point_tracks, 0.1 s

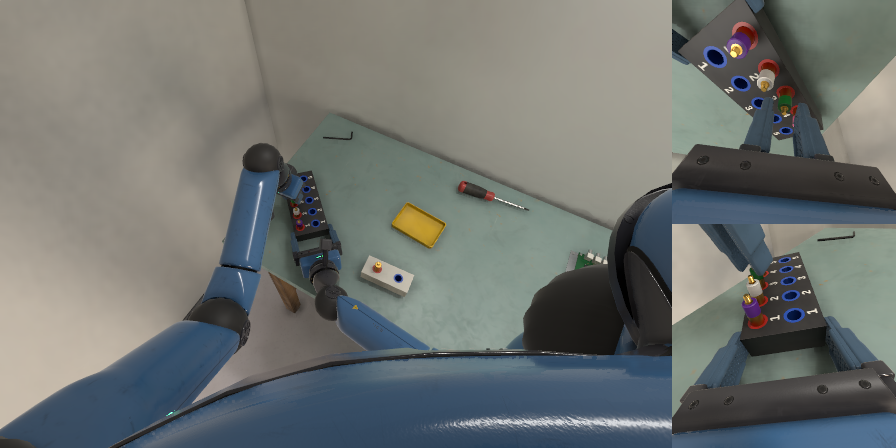R -62 28 876, -24 -63 74, 97 -23 12, 90. L -115 -74 874, 13 22 97, -91 -37 21, 26. Camera 803, 0 -49 -87
0: (321.0, 266.7, 0.788)
1: (291.1, 238.5, 0.870)
2: (331.6, 229.0, 0.883)
10: (277.9, 179.2, 0.758)
11: (283.8, 191.7, 0.879)
12: (299.3, 197.9, 0.869)

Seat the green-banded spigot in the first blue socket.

0: (321.0, 266.6, 0.788)
1: (293.0, 238.2, 0.871)
2: (329.7, 229.6, 0.884)
10: (278.8, 183.1, 0.771)
11: (286.9, 195.8, 0.891)
12: (297.5, 200.1, 0.884)
